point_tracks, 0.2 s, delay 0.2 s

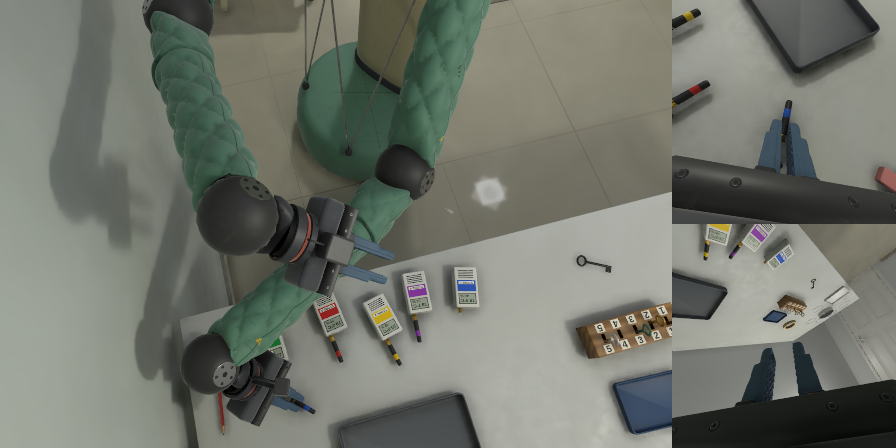R 58 55 617, 80 31 52, 31 -95 9, 22. L -75 318 833, 54 52 66, -46 84 -29, 8. Camera 923, 0 -32 -95
0: (303.6, 238.5, 0.555)
1: (373.8, 279.7, 0.616)
2: (383.2, 249.7, 0.619)
10: (248.7, 380.0, 0.754)
11: (289.3, 407.5, 0.829)
12: (296.7, 392.8, 0.837)

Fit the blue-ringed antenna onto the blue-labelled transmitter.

0: (303.6, 238.2, 0.555)
1: (373.8, 279.4, 0.615)
2: (383.2, 249.4, 0.619)
10: (271.6, 362.6, 0.725)
11: (302.0, 406.6, 0.787)
12: (310.0, 397.1, 0.795)
